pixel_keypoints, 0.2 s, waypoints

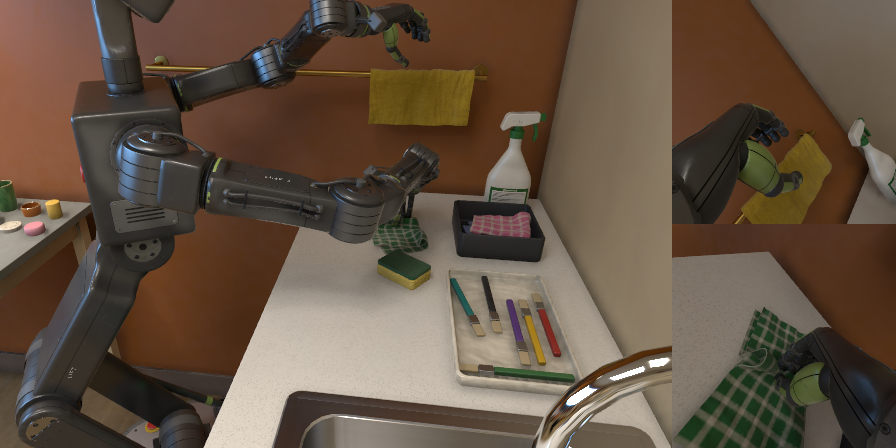R 141 -5 1227, -1 89 47, -18 -46 87, 0, tips 16 44 121, 21 58 124, 4 59 124, -12 57 122, -27 59 109. L 163 -367 1050, 54 48 69, -60 79 -8, 52, tips 15 -14 124, 21 -80 125, 4 -81 125, -12 -81 122, -27 -82 109. Base. Camera 1483, 0 -89 -46

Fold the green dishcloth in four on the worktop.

R559431501557501500555496500t501514494i499490497m500495498r500498499l500499500 L550171500565259500587217500t500500500i500500500m500500500r500500500l500500500 B500500500
